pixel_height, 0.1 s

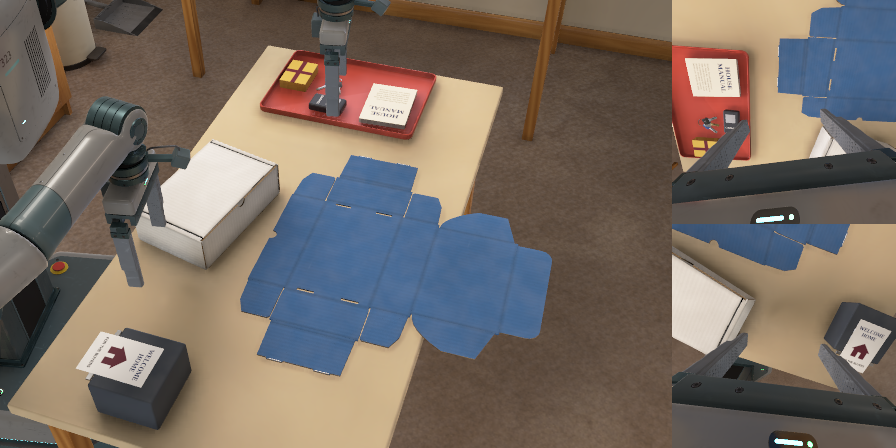R -323 968 934, 0 100 0, -11 0 -99, 128. L -6 925 1327, 0 100 0, -11 0 -99, 128. Base. Camera 1106, -1 70 71, 100 1 0

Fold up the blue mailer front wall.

R145248138500500500500 L335088182500500500500 B543496451
